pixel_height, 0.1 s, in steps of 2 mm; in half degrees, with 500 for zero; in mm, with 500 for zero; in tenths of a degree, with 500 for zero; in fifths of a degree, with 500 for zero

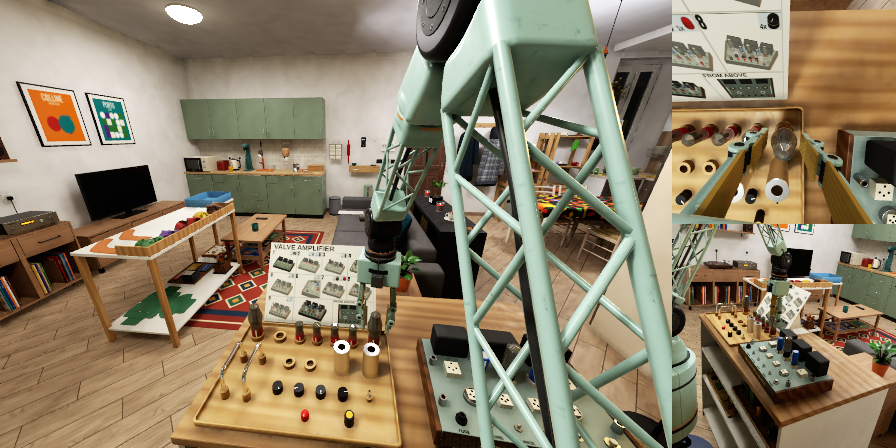R 125 559 612, 0 100 -1, 97 0 -25, 63. Base. Head -17 20. Camera 1545, 0 34 94, 100 0 0

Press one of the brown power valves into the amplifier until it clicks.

R374323489501500500500 B500500500
